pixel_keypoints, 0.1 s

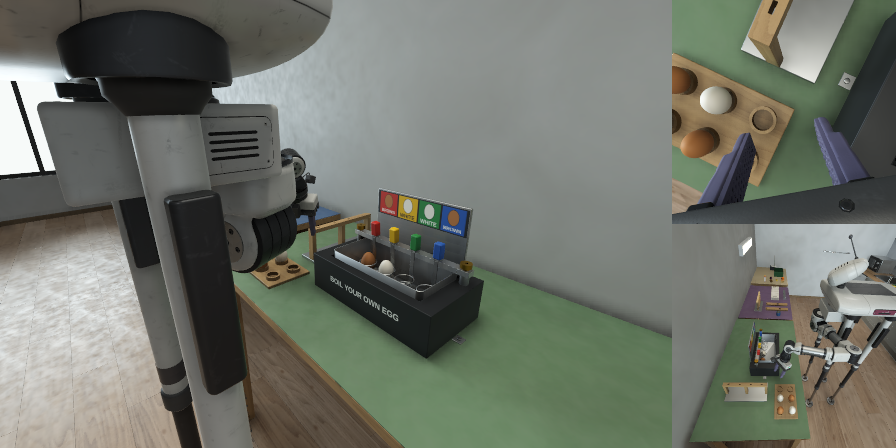R -102 19 954, 8 79 60, 98 7 -21, 55. Base. Camera 1275, -1 -94 -33

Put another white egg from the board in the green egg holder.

R448468537442514531465515543 B500500500
